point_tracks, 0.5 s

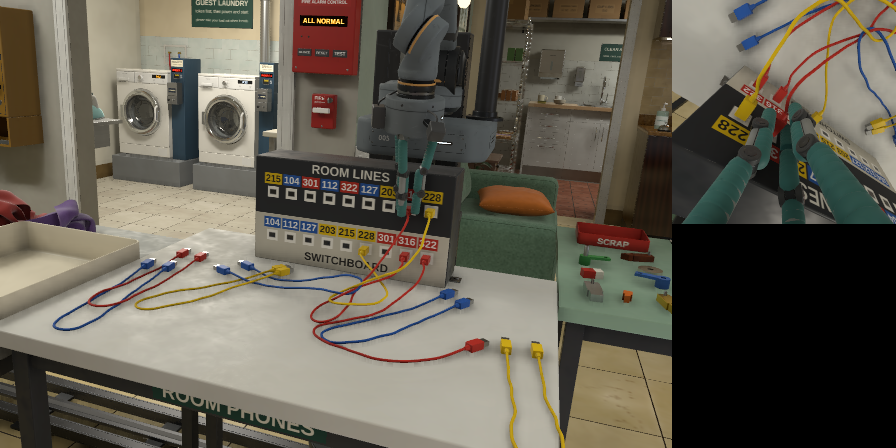R 126 -32 1061, -4 92 38, -51 31 -80, 18. Base. Camera 396, 5 -96 -26
0: (410.5, 140.6, 1.016)
1: (409.2, 202.5, 1.077)
2: (400.5, 208.6, 1.046)
base: (0.000, 0.000, 0.000)

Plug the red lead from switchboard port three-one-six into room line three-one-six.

0: (412.6, 139.9, 1.031)
1: (410.7, 200.9, 1.091)
2: (403.9, 205.9, 1.067)
